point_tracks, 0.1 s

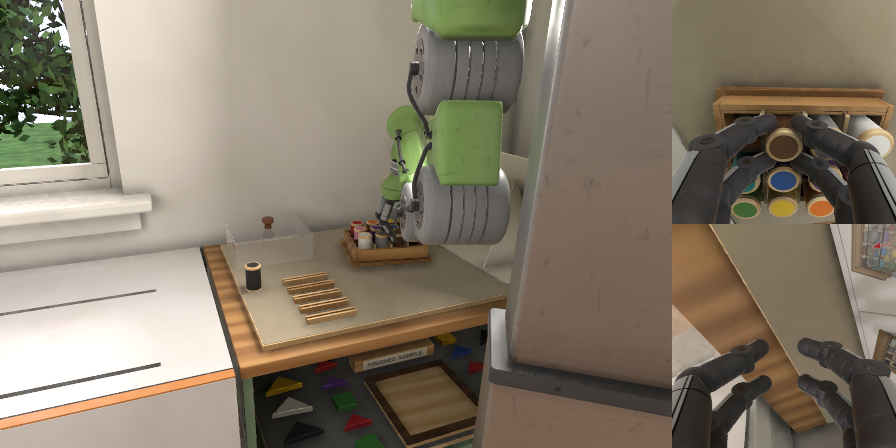R 573 -10 1215, -13 80 58, -99 -14 -3, 24, tips 18 -20 147, 18 20 147, -18 20 147, -18 -20 147. L 145 22 1123, -4 91 41, -99 3 -16, 11, tips 19 13 147, 18 -14 148, -18 -14 146, -18 13 146. Base. Camera 494, 1 -94 -35
0: (579.9, 178.7, 1.145)
1: (567.7, 220.1, 1.216)
2: (551.1, 217.7, 1.215)
3: (0.018, -0.020, 0.147)
4: (0.018, 0.020, 0.147)
5: (-0.018, 0.020, 0.147)
6: (-0.018, -0.020, 0.147)
10: (401.5, 184.5, 1.074)
11: (390.3, 232.7, 1.121)
12: (402.8, 232.2, 1.126)
13: (0.019, 0.013, 0.147)
14: (0.018, -0.014, 0.148)
15: (-0.018, -0.014, 0.146)
16: (-0.018, 0.013, 0.146)
base: (0.000, 0.000, 0.000)

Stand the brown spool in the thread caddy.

0: (579.7, 178.7, 1.145)
1: (567.6, 220.1, 1.216)
2: (551.1, 217.7, 1.215)
3: (0.018, -0.020, 0.146)
10: (401.4, 184.4, 1.074)
11: (389.8, 232.7, 1.121)
12: (403.1, 232.2, 1.126)
13: (0.019, 0.014, 0.148)
14: (0.018, -0.015, 0.148)
15: (-0.018, -0.015, 0.146)
16: (-0.018, 0.016, 0.147)
